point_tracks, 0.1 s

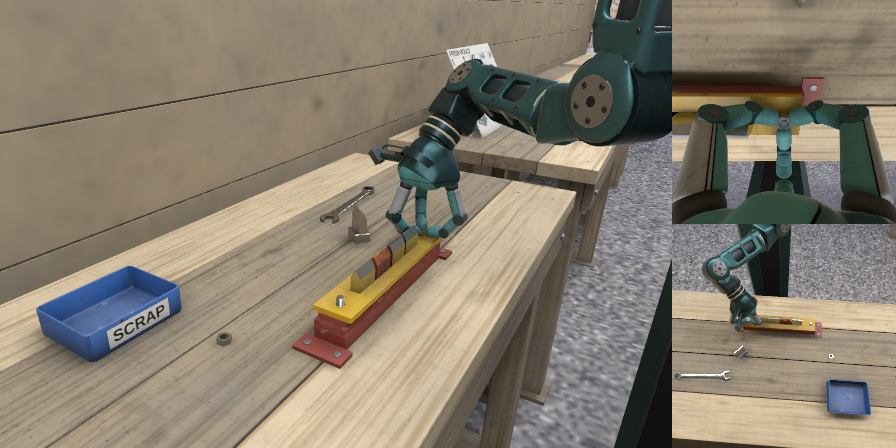R 141 18 821, -1 91 41, 89 -18 43, 14, tips 0 -16 136, 14 8 136, -13 7 136. Base. Camera 389, 1 -92 -40
0: (428.0, 163.4, 0.773)
1: (412.9, 236.1, 0.814)
2: (430.0, 232.2, 0.829)
3: (0.000, -0.016, 0.136)
4: (0.014, 0.008, 0.136)
5: (-0.013, 0.007, 0.136)
base: (0.000, 0.000, 0.000)

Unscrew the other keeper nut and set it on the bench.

0: (427.5, 162.7, 0.773)
1: (413.0, 235.8, 0.813)
2: (430.0, 231.5, 0.829)
3: (0.000, -0.017, 0.136)
4: (0.015, 0.008, 0.136)
5: (-0.014, 0.007, 0.136)
